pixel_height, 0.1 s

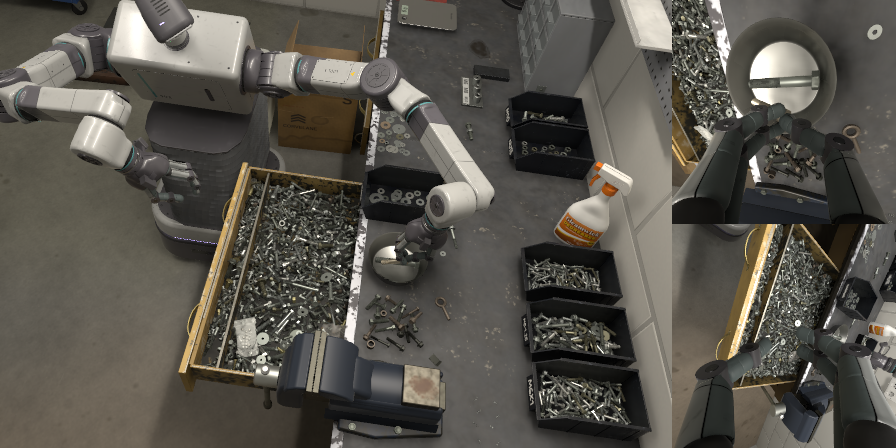R -259 951 762, 54 82 20, 77 -57 29, 27, tips 0 -23 145, 12 21 146, -12 22 146. L 256 1082 700, -19 98 5, 95 20 -24, 0, tips 0 3 142, 12 -7 146, -12 -6 147. Camera 1297, 6 81 59, 100 -8 0

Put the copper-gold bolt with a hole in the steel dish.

R184191346500500500501t500500500i500500500m500499500 L405262191500500500500t500487493i500513493m500514493
